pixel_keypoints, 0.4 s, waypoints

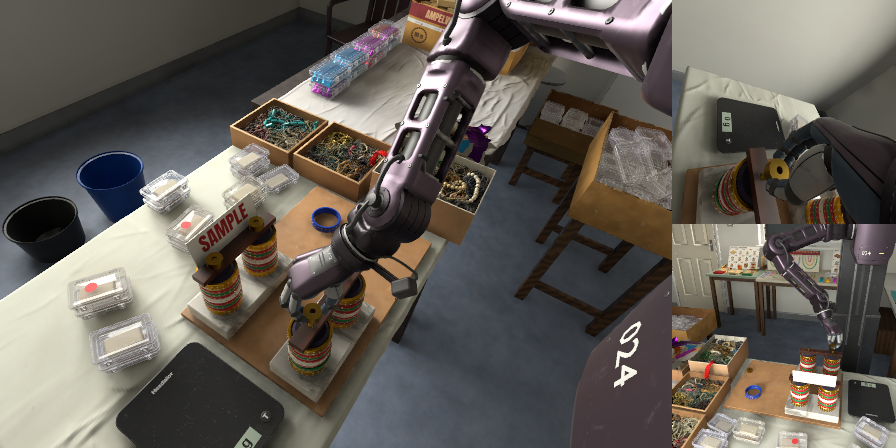R -33 125 556, -7 67 73, -97 12 -21, 20, tips 12 23 104, 20 55 106, 5 56 105, -8 36 47, -18 35 43. Base. Camera 693, 8 -68 -73

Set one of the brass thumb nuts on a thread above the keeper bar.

R479561514484632509467636514t501515496i499492498m500494498r500500500l500499500 B500500500
